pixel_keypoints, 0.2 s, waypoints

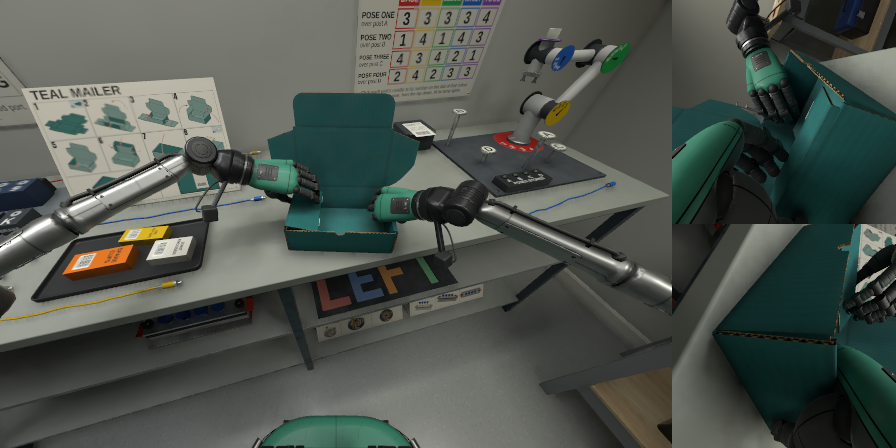R 127 -24 577, 9 0 100, -99 -5 9, 4, tips 11 36 123, 21 55 124, 4 56 124, -12 56 122, -27 58 109. L -85 -59 546, 32 26 91, -94 4 33, 51, tips 14 -16 125, 20 -87 126, 4 -77 125, -13 -77 121, -28 -79 109. Base. Head 0 36. Camera 416, 0 -70 -71

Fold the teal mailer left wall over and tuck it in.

R555481505551486504544485503t505529487i499490496m500496498r501495498l500500500 L444441500454468500476468523t502489498i500508500m500501500r500502500l500502500 B500500500
